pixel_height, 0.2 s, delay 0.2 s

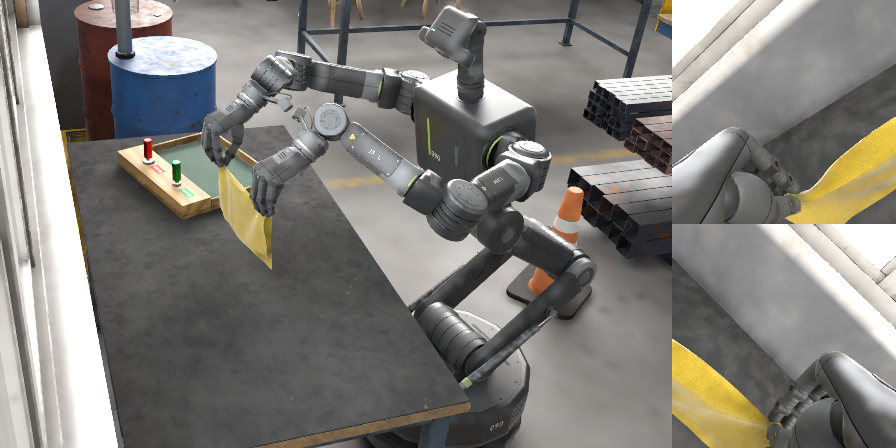R -194 881 1653, -14 99 -10, -82 -17 -55, 0, tips 15 32 123, 21 45 124, 4 44 124, -13 47 122, -28 49 109. L -83 880 1468, -15 98 -8, 87 18 46, 0, tips 15 -36 126, 21 -49 125, 4 -49 127, -13 -47 122, -28 -49 109. Base. Camera 1074, 4 53 85, 100 -8 0

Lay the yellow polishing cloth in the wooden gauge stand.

R218160192500500500500t501507498i499495498m500500499r500500500l500500500 L262205194500500500501t501482494i499507497m501505497r500500500l500500500 B475382522
